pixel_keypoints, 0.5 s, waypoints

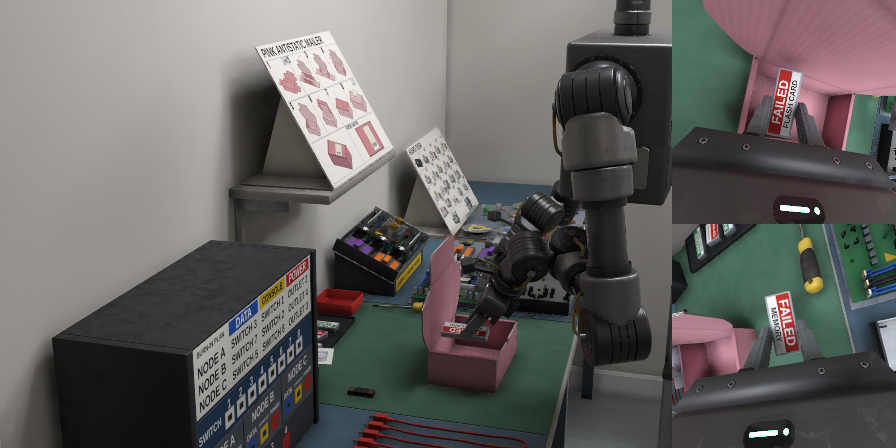R 335 135 2162, -61 77 18, 33 4 94, 35. L 265 204 1883, -43 69 58, 33 -47 81, 34. Base. Camera 814, -1 -96 -27

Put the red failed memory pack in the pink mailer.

R685528497650590499653588496 L666586515637637512632655514 B500500500
